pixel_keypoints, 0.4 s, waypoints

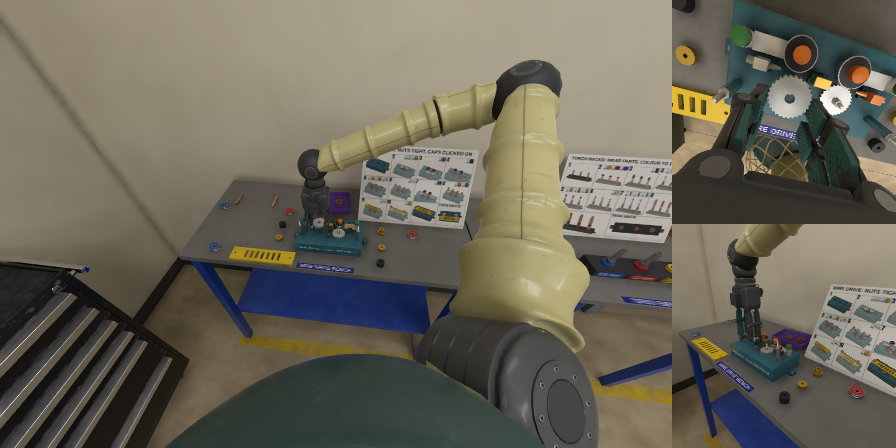R -62 2 829, 0 71 70, 99 9 -10, 44. Base. Head -35 45. Camera 702, 0 -71 -71

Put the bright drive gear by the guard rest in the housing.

R479460505474500503489501505 B500500500
